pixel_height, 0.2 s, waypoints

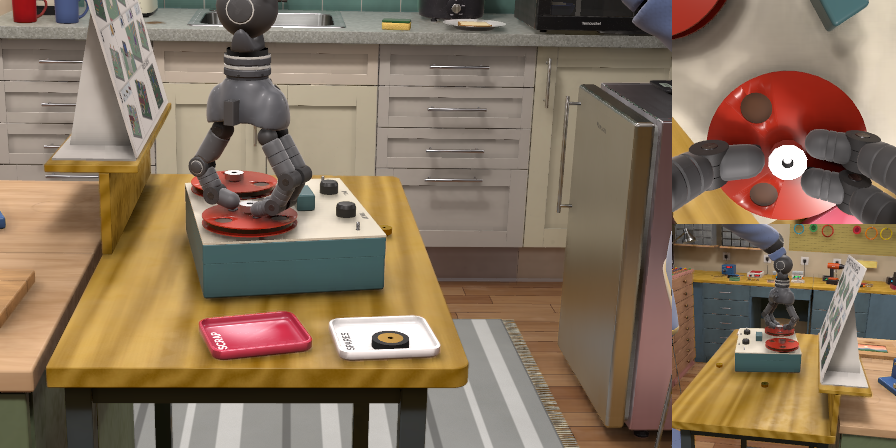R -107 411 1410, 0 100 0, 91 0 -41, 27, tips 0 -25 159, 15 24 160, -15 24 160. Base. Camera 512, 1 29 96, 100 -2 0

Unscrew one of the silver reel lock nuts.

R247209101501552500501t500500500i500501500m500500500 B500500500
